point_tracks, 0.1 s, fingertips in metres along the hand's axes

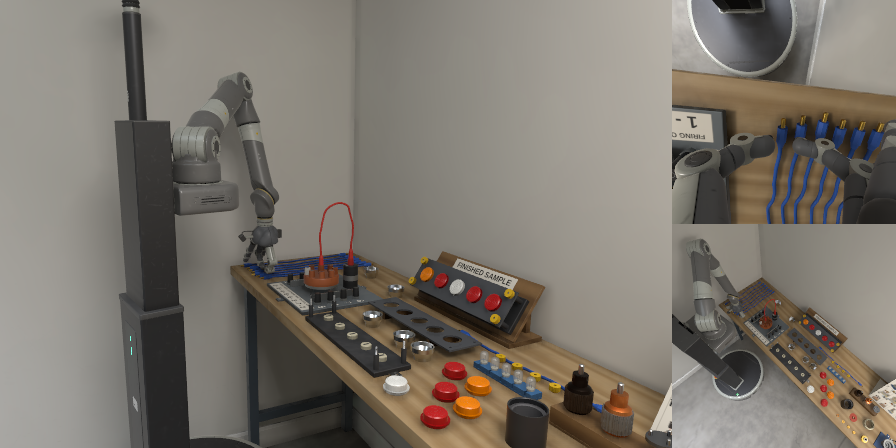R -265 173 1962, -2 97 23, -50 -21 84, 20, tips 0 -23 158, 30 125 157, 0 21 160, -30 125 157. Base. Camera 558, 1 -98 -18
0: (264.0, 238.2, 1.934)
1: (266.4, 270.7, 1.945)
2: (262.2, 267.6, 1.979)
3 thumb: (0.000, -0.023, 0.158)
4 index: (0.030, 0.125, 0.157)
5 middle: (0.000, 0.021, 0.160)
6 ring: (-0.030, 0.125, 0.157)
base: (0.000, 0.000, 0.000)

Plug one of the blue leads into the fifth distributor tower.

0: (255.3, 239.1, 1.920)
1: (257.9, 271.8, 1.931)
2: (254.2, 268.5, 1.966)
4 index: (0.030, 0.124, 0.157)
5 middle: (0.000, 0.020, 0.160)
6 ring: (-0.030, 0.124, 0.156)
